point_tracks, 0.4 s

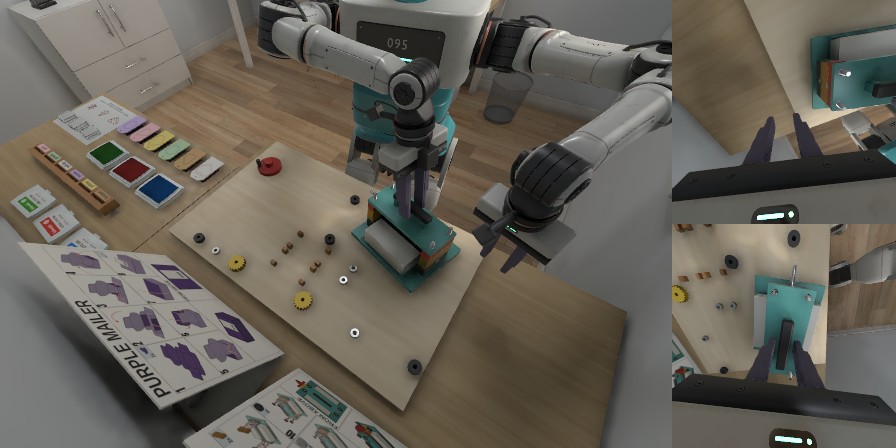R 163 -37 656, 16 69 71, 79 -52 32, 34. L 310 65 592, 19 48 85, -61 -62 49, 34. Base. Camera 681, -5 -59 -81
0: (412.1, 158.7, 0.571)
1: (402.2, 212.1, 0.648)
2: (420.0, 199.5, 0.665)
10: (515.4, 227.7, 0.490)
11: (484.2, 247.7, 0.605)
12: (508.7, 266.7, 0.579)
base: (0.000, 0.000, 0.000)

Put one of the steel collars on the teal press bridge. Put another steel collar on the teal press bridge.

0: (412.3, 156.1, 0.567)
1: (402.2, 210.1, 0.644)
2: (420.1, 197.5, 0.661)
10: (514.3, 216.9, 0.469)
11: (481.7, 239.8, 0.584)
12: (507.5, 258.7, 0.558)
